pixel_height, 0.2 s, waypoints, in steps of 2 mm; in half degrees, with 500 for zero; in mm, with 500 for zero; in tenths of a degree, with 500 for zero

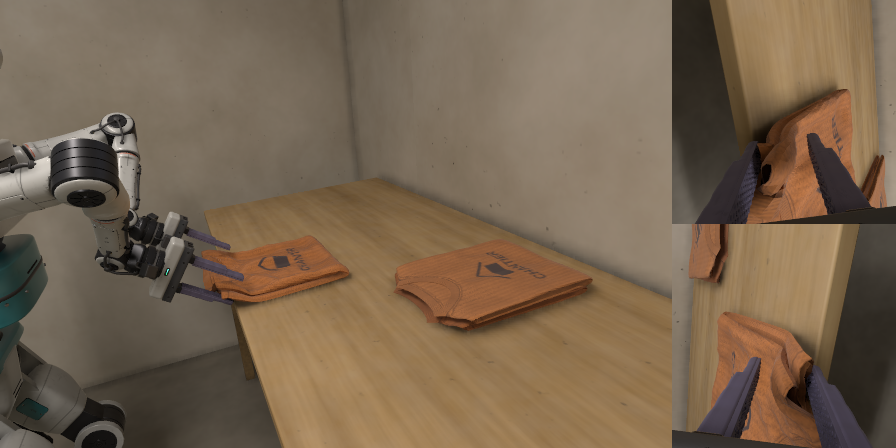R -285 447 927, 78 56 30, -52 83 -20, 50. L -361 446 1129, 78 56 29, 52 -83 20, 50. Base. Camera 1284, -3 32 95, 99 10 0

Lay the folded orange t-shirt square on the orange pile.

R230290416500500500488 L219258416500500500488 B500500500
